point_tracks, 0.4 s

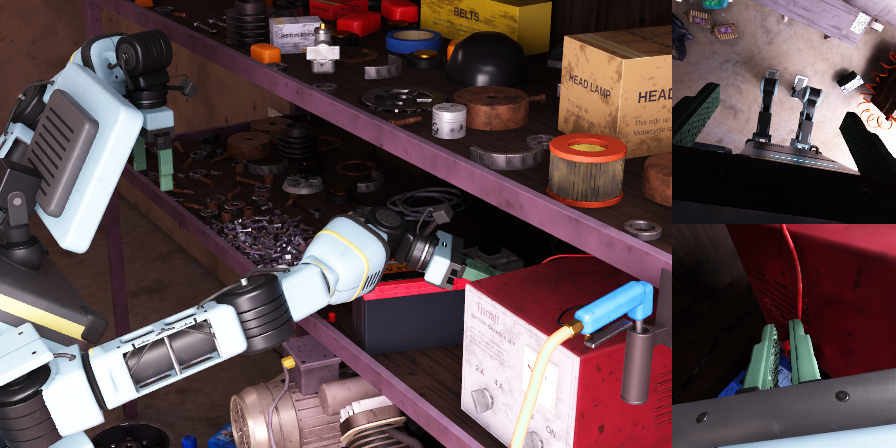R 267 93 1833, 93 37 2, -13 38 -92, 11. L -312 -87 1908, 1 93 38, 50 32 -80, 110. Camera 977, -1 -92 -38
0: (430.2, 253.0, 1.830)
1: (498.3, 275.9, 1.847)
2: (498.4, 284.0, 1.818)
10: (146.9, 103.9, 1.863)
11: (166.4, 183.1, 1.856)
12: (137.9, 161.3, 1.960)

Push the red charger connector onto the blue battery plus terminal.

0: (442.6, 268.3, 1.833)
1: (510.6, 293.3, 1.842)
2: (510.5, 298.6, 1.824)
10: (146.7, 103.8, 1.863)
11: (166.2, 183.1, 1.856)
12: (137.7, 161.3, 1.960)
